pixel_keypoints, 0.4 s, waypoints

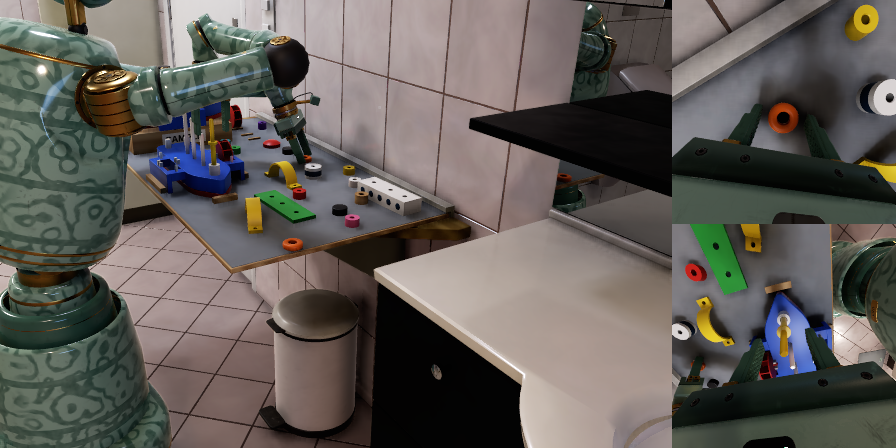R -289 -224 1470, -2 91 41, -84 20 -50, 58. L -89 -191 1768, 35 88 32, -20 40 -89, 59. Base. Camera 1331, 2 -91 -40

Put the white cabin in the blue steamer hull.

R373276499394350501357357497 L451337500 B500500500
